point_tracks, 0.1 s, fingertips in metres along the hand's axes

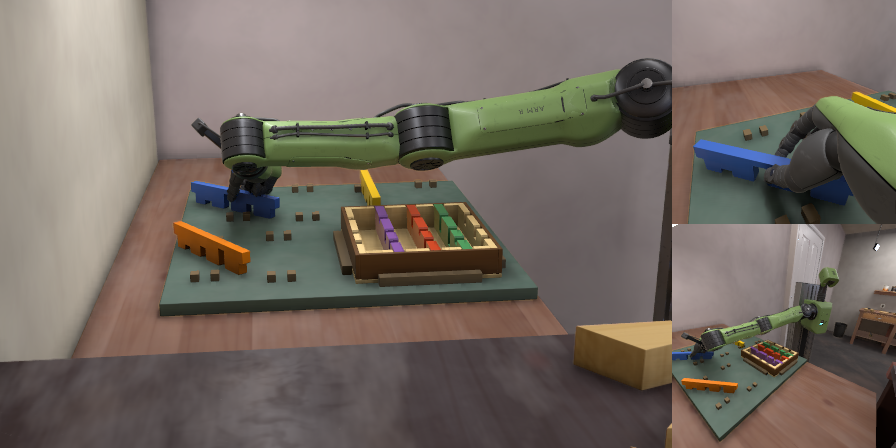R -169 -51 1600, -38 64 67, 56 -41 72, 0, tips 23 38 125, 21 63 125, 6 43 74, -10 41 66. Base. Camera 483, -1 -95 -30
0: (261.3, 146.8, 1.520)
1: (235.1, 196.3, 1.593)
2: (242.5, 191.9, 1.607)
3 thumb: (0.023, 0.038, 0.125)
4 index: (0.021, 0.063, 0.125)
5 middle: (0.006, 0.043, 0.074)
6 ring: (-0.010, 0.041, 0.066)
base: (0.000, 0.000, 0.000)

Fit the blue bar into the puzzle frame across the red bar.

0: (261.3, 137.6, 1.515)
1: (234.8, 187.5, 1.588)
2: (242.1, 183.2, 1.603)
3 thumb: (0.021, 0.041, 0.123)
4 index: (0.020, 0.053, 0.122)
5 middle: (0.006, 0.044, 0.073)
